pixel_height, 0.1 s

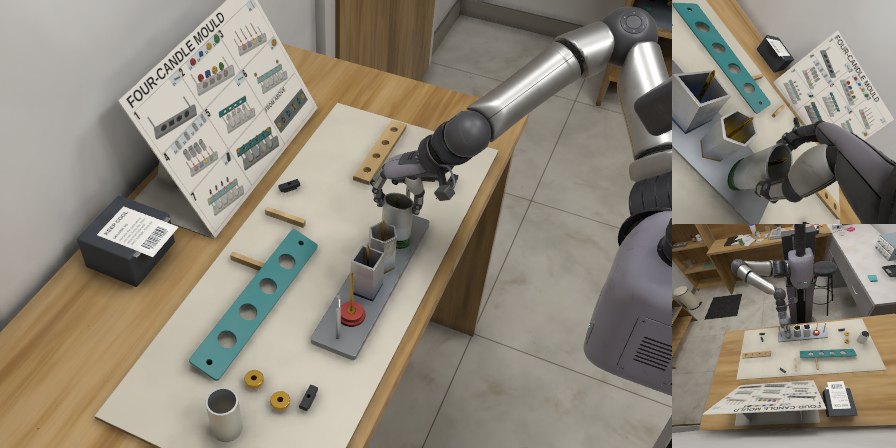R 105 951 961, 0 100 0, -91 0 41, 48, tips 13 7 105, 20 67 105, 6 68 105, -8 36 46. Base. Camera 1063, 0 72 69, 100 0 0

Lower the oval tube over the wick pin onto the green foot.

R397206102500500500485t500513499i499494499m500493499r500500500 B500500500
